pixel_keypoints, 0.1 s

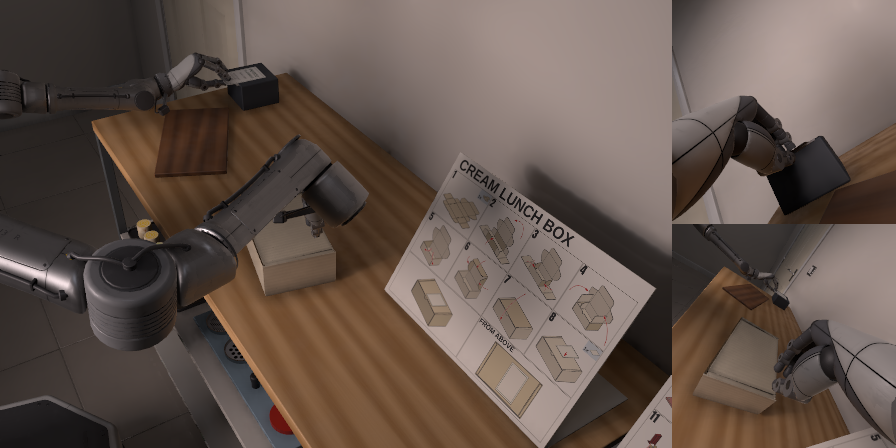R -37 1 1258, -4 61 79, -14 -79 60, 9, tips 16 38 134, 25 63 135, 6 64 135, -11 65 131. L -304 -394 1905, 78 12 61, -41 83 36, 0, tips 17 -42 134, 25 -57 135, 7 -58 135, -12 -55 132. Base. Camera 920, 0 -80 -60

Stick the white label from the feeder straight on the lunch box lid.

R479433500479507501477492499t500500500i500500500m500500501r500500500 L347263498385285499388275499t501489496i498506497m500503499r500503499
